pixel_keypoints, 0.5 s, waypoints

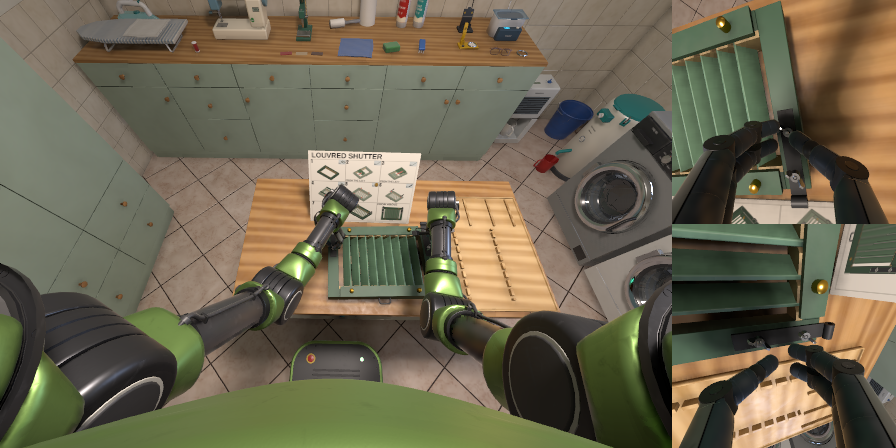R 363 51 970, 18 20 96, -10 -97 22, 11, tips 0 -15 146, 12 13 147, -12 13 146. L -14 73 958, 14 69 71, -95 -12 30, 10, tips 0 14 145, 12 -13 147, -12 -13 147. Base. Camera 965, 0 -49 -87

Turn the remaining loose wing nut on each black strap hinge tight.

R600491531593507528591500527t500501499i500500500m500500500 L484501494491526505500517515t500500500i500500500m500500499 B500500500
